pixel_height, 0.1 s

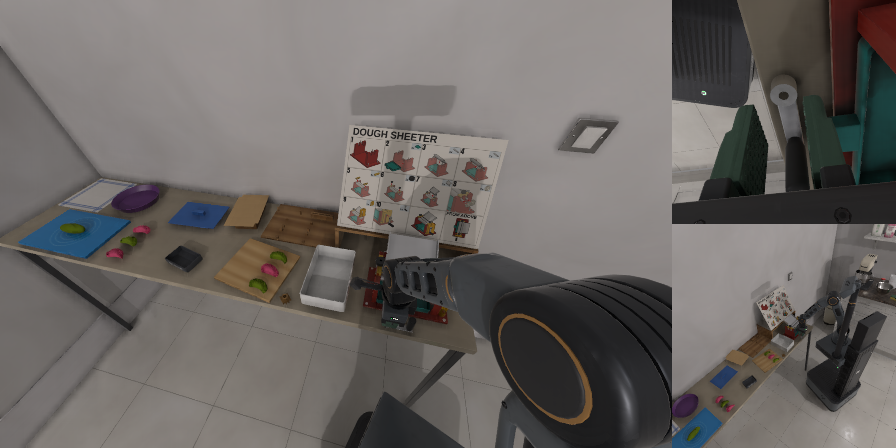R 142 616 294, 0 100 0, 22 0 98, 28. Base. Head 33 44. Camera 669, 0 69 72, 100 0 0

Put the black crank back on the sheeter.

R389316046500500500500 B500500500
